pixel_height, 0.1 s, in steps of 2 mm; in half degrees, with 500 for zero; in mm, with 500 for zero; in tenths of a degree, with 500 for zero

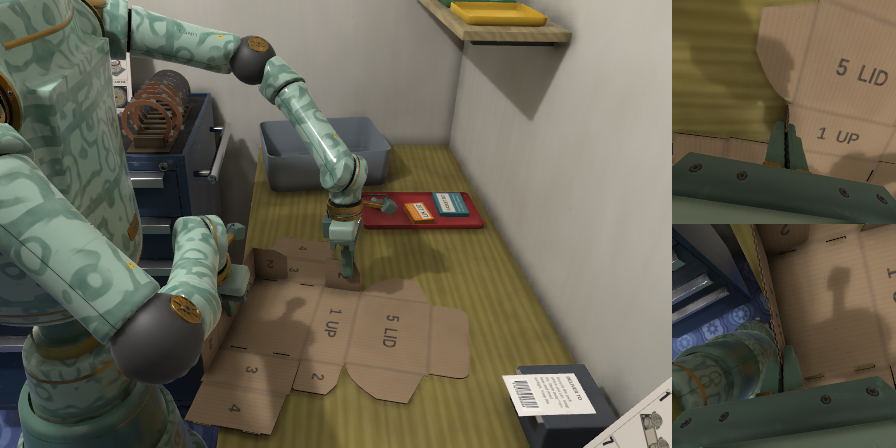R -180 660 774, 7 93 35, 98 -1 -18, 3. L 45 654 899, 8 99 -8, -17 -7 -98, 3. Base. Camera 1507, 2 52 85, 100 -3 0

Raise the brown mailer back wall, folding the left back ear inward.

R225309422499499502497 L347270423507500503497 B500500500
